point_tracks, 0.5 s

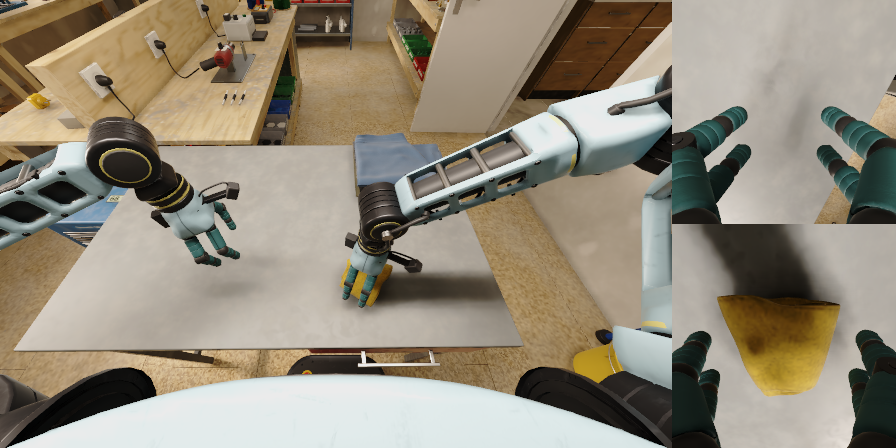R 68 110 508, 0 57 82, -45 73 -51, 112, tips 19 -66 131, 19 66 131, -19 66 131, -19 -66 131. L -229 37 456, 14 57 81, 34 74 -58, 58, tips 19 37 131, 19 -37 131, -19 -37 131, -19 38 131. Base. Head 0 55. Camera 661, 0 -57 -82
0: (371.8, 245.3, 0.410)
1: (375.1, 248.3, 0.542)
2: (353.0, 297.5, 0.475)
3: (0.019, -0.066, 0.131)
4: (0.019, 0.066, 0.131)
5: (-0.019, 0.066, 0.131)
6: (-0.019, -0.066, 0.131)
10: (181.6, 203.6, 0.359)
11: (223.8, 257.1, 0.434)
12: (221.7, 226.6, 0.479)
13: (0.019, 0.037, 0.131)
14: (0.019, -0.037, 0.131)
15: (-0.019, -0.037, 0.131)
16: (-0.019, 0.038, 0.131)
base: (0.000, 0.000, 0.000)
head: (-0.001, 0.959)

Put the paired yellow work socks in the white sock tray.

0: (369.3, 254.6, 0.438)
1: (372.9, 255.4, 0.570)
2: (351.6, 302.8, 0.502)
5: (-0.019, 0.065, 0.131)
10: (182.0, 203.6, 0.359)
11: (224.0, 257.1, 0.434)
12: (221.9, 226.7, 0.479)
13: (0.019, 0.038, 0.131)
14: (0.019, -0.038, 0.131)
15: (-0.019, -0.038, 0.131)
